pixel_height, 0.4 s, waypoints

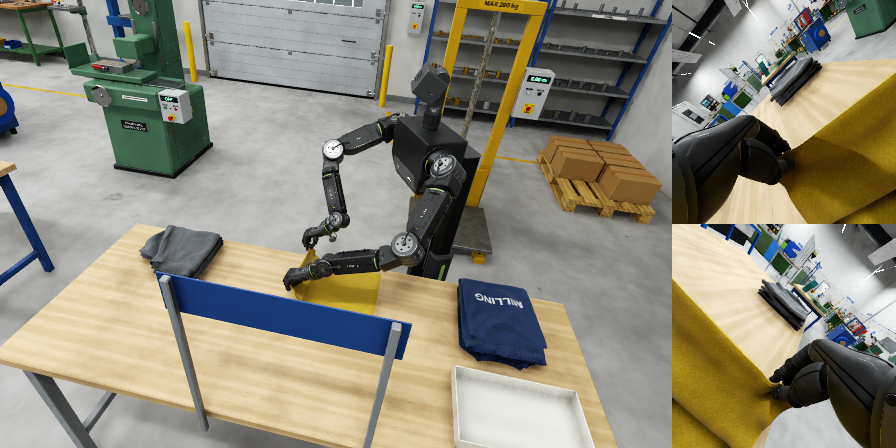R -46 1057 1278, -15 99 2, -98 -16 13, 0, tips 12 33 105, 23 41 105, 5 45 107, -11 38 103, -23 40 92. L -96 1058 1046, -22 97 4, 95 23 -20, 0, tips 15 -38 102, 18 -51 106, 3 -48 105, -10 -43 102, -24 -45 92. Base. Camera 1155, 4 58 81, 100 -7 0

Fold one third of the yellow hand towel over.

R303245100500500498500t503525489i493489495m499491495r500500500l500500500 L286283100499500498500t500485493i499515495m501506497r500500500l500501500 B500500500
